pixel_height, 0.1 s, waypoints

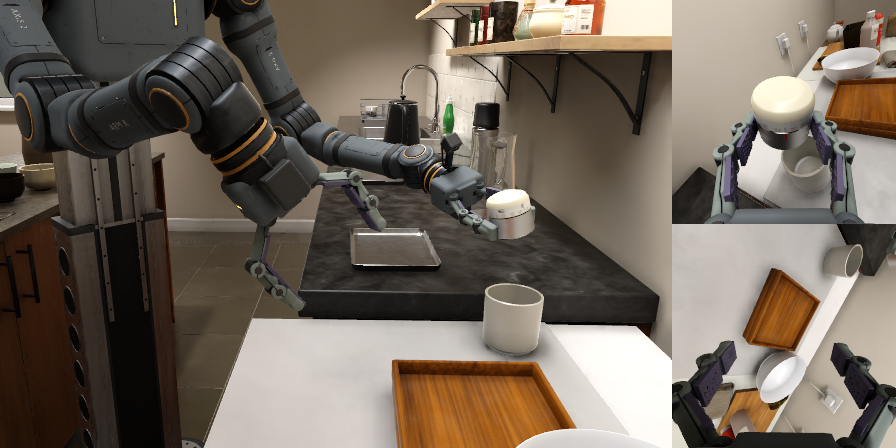R 5 205 554, 56 80 21, 70 -59 39, 106. L 261 232 828, 48 20 -85, -87 27 -42, 61. Camera 380, 0 28 96, 100 0 0

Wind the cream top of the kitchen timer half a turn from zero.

R338265175 L526218122486453508490
